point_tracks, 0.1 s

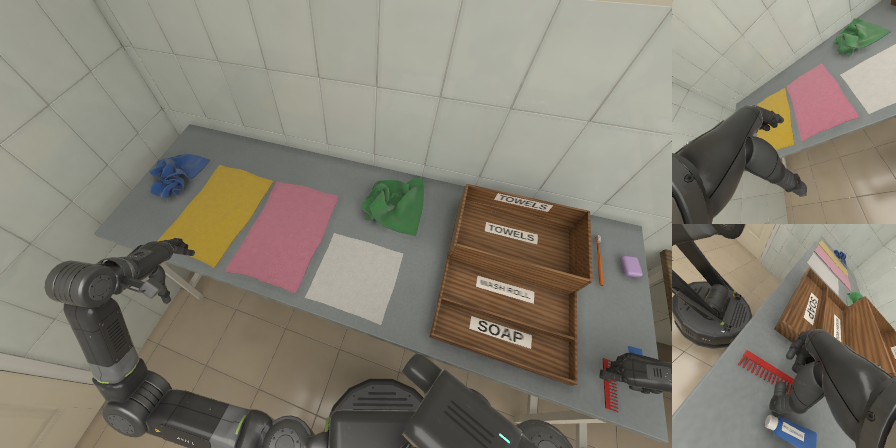R 732 413 834, 7 53 84, -93 -26 24, 24, tips 16 20 106, 16 74 107, 6 44 74, -10 40 66, -21 39 60. L -364 116 739, 8 53 84, -19 84 -51, 96, tips 15 12 123, 21 -106 124, 4 -106 125, -13 -107 122, -28 -104 102. Base. Camera 1010, -7 -53 -84
0: (651.8, 376.0, 0.733)
1: (626.5, 385.2, 0.829)
2: (607.0, 378.7, 0.840)
3: (0.016, 0.020, 0.106)
4: (0.016, 0.074, 0.107)
5: (0.006, 0.044, 0.074)
6: (-0.010, 0.040, 0.066)
7: (-0.021, 0.039, 0.060)
10: (147.0, 249.0, 0.637)
11: (165.1, 297.4, 0.709)
12: (187.4, 251.0, 0.768)
13: (0.015, 0.012, 0.123)
14: (0.021, -0.106, 0.124)
15: (0.004, -0.106, 0.125)
16: (-0.013, -0.107, 0.122)
17: (-0.028, -0.104, 0.102)
base: (0.000, 0.000, 0.000)

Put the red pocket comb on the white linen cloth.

0: (650.5, 376.5, 0.736)
1: (625.4, 385.6, 0.832)
2: (606.1, 379.2, 0.842)
5: (0.006, 0.044, 0.075)
7: (-0.021, 0.038, 0.059)
10: (146.8, 249.2, 0.637)
11: (165.0, 297.5, 0.708)
12: (187.4, 251.1, 0.768)
